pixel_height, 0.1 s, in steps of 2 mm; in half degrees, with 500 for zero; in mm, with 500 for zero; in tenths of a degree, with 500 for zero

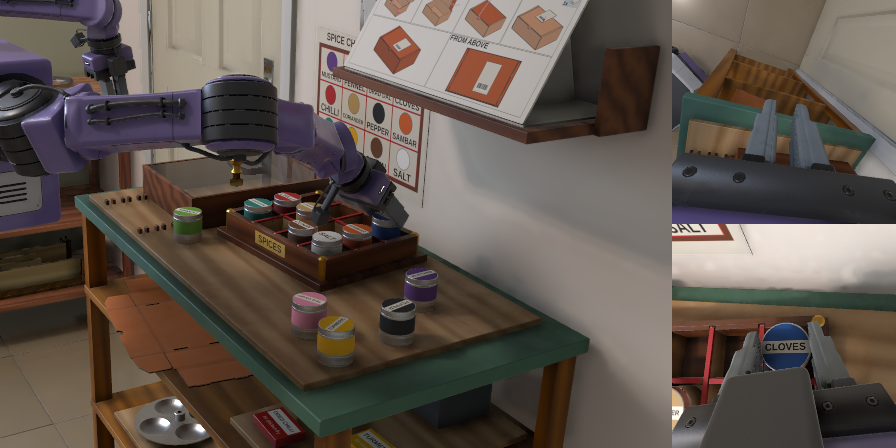R 114 532 1505, 50 68 53, 73 0 -68, 49. L -449 463 1939, 11 98 18, 72 -20 66, 18. Base. Camera 1466, 2 35 94, 100 -5 0

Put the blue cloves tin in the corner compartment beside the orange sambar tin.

R386219462500500500491 L116103502 B500500500
